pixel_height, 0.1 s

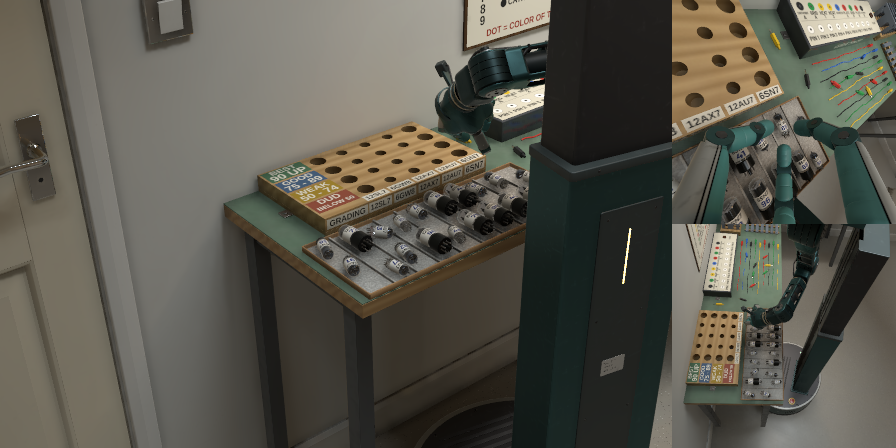R 232 732 1601, 30 75 59, 94 -13 -31, 28, tips 0 -22 152, 19 11 152, -19 11 152. Base. Camera 859, -2 49 87, 100 4 0

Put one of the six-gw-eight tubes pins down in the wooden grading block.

R476134126500500500501t500500500i500500500m500500500 B500500570
